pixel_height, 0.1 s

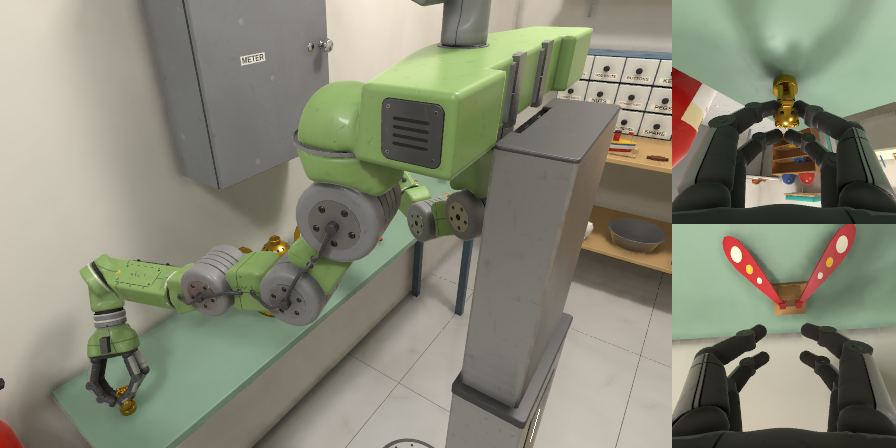R 16 618 1233, -31 91 28, -67 0 -74, 38, tips 18 -27 146, 18 27 146, -18 27 146, -18 -26 147. L -474 735 597, 9 86 -49, 98 0 18, 12, tips 19 16 144, 18 -12 144, -18 -9 142, -18 8 142. Base. Camera 788, -2 50 87, 100 4 0

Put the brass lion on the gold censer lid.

R348199170500500500501i500500500m500500500r500500500 L119396054500500500488t500490497i500514495m500509497r500491497 B500500500
